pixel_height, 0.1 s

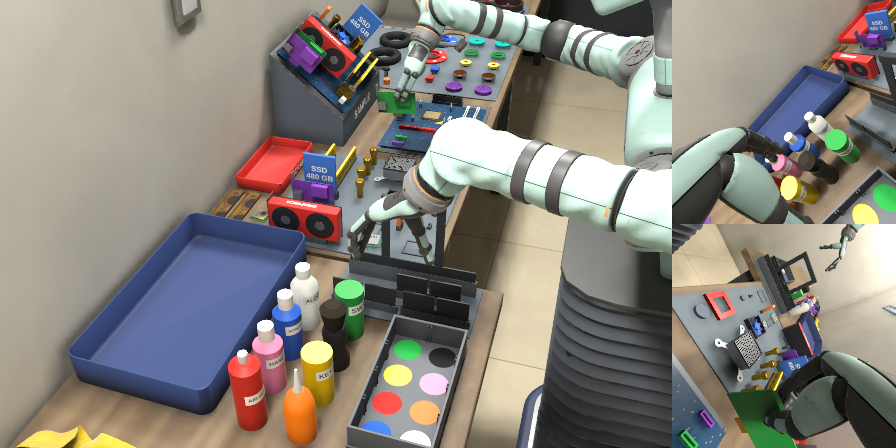R 123 706 1462, -35 94 4, -35 -9 -93, 7, tips 13 30 104, 17 49 106, 4 50 105. L 55 607 771, 6 100 -2, 94 -6 -33, 81, tips 13 10 103, 18 -89 104, 3 -90 105. Base. Camera 841, -2 58 81, 100 4 0

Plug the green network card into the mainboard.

R406104104500500499493t502514495i500489496m499496499 L393252234500500500500 B500500500
